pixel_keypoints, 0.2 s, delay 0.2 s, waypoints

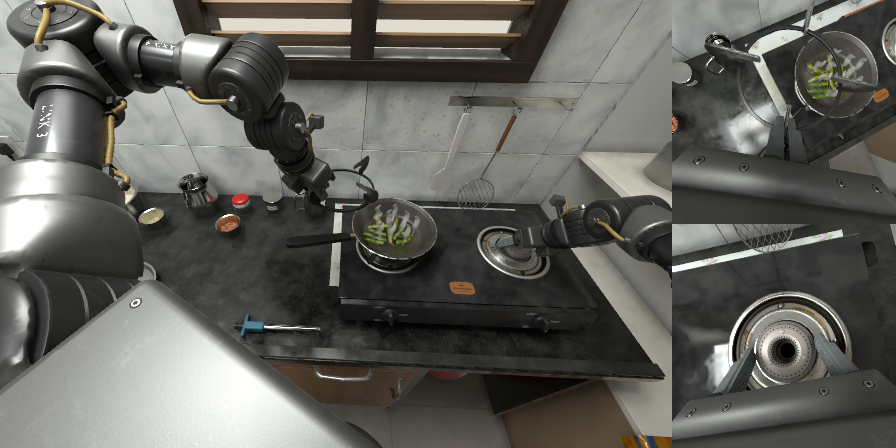R 509 55 734, -2 23 97, 100 -2 2, 81. L -35 -68 589, 28 40 88, 75 48 -45, 3. Base. Head 32 47. Camera 694, 0 -69 -73

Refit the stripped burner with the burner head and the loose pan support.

R713520510658531508698530509 L463405498486456501481451496 B500500500 E500500
